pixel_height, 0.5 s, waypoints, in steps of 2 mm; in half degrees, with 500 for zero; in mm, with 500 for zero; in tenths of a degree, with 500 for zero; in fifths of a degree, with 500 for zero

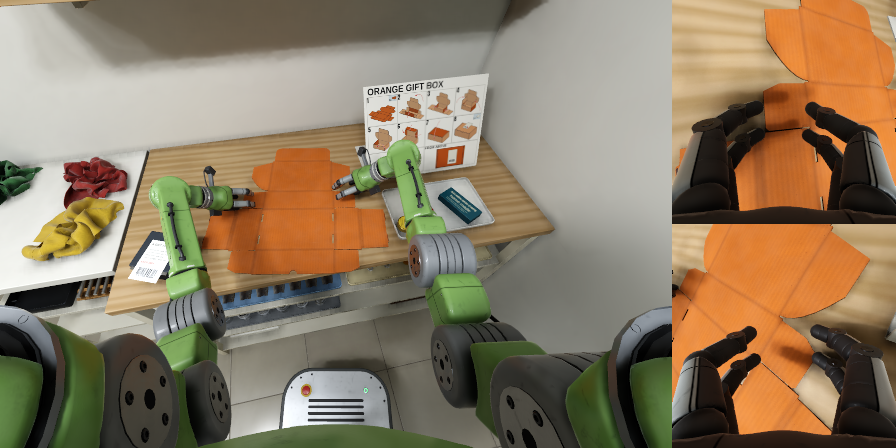R 33 665 583, -57 78 26, 75 36 55, 59, tips 18 -38 146, 18 38 146, -18 42 147, -18 -37 146. L -301 668 538, 35 76 54, 93 -35 -10, 46, tips 18 31 147, 18 -31 147, -18 -31 147, -18 31 147. Base. Head 0 56. Camera 1584, 0 83 56, 100 0 0

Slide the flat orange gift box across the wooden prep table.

R348207456496480497500i500500500m500500501r500500500 L241223455499541506501t500500500i500500500m500494500r500500500 B500500500
